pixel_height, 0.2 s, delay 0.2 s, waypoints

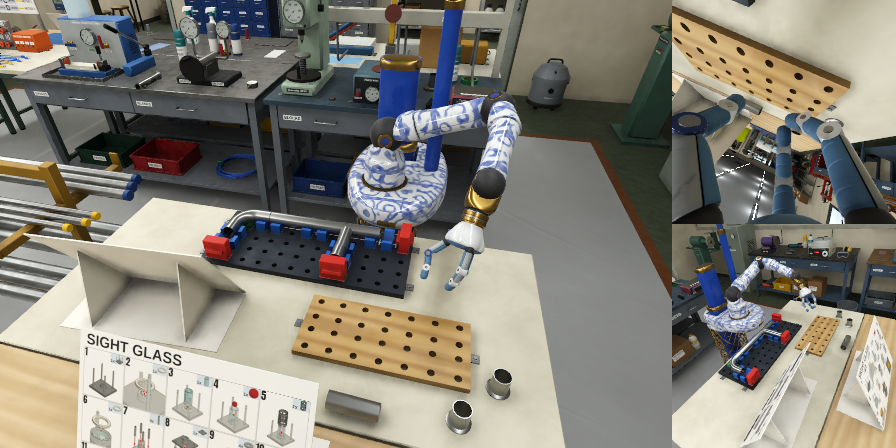R 255 695 687, -38 75 -54, 86 7 -51, 35, tips 0 -56 147, 8 5 147, -9 5 147. Base. Camera 818, -1 60 80, 100 1 0

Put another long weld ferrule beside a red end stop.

R447283123500500500499i501501500m500500500 B500539500
